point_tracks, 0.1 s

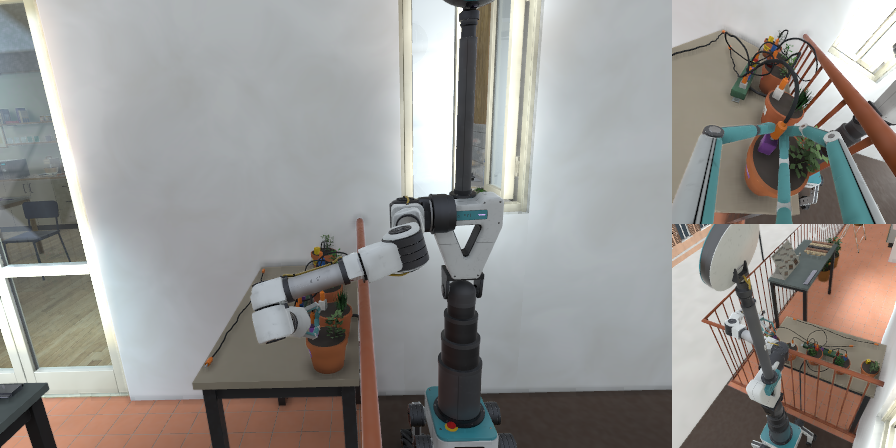R -61 284 1184, 30 17 94, 95 1 -30, 6, tips 0 -20 197, 4 2 199, -3 2 200. Base. Camera 746, -6 -96 -27
0: (299.2, 320.0, 1.071)
1: (310.5, 317.3, 1.188)
2: (318.5, 318.1, 1.180)
3: (0.000, -0.020, 0.197)
4: (0.004, 0.002, 0.199)
5: (-0.003, 0.002, 0.200)
base: (0.000, 0.000, 0.000)

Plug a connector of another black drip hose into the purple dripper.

0: (299.3, 321.5, 1.072)
1: (303.6, 318.1, 1.195)
2: (325.9, 320.2, 1.174)
3: (0.000, 0.010, 0.186)
4: (-0.039, -0.022, 0.170)
5: (0.040, -0.023, 0.171)
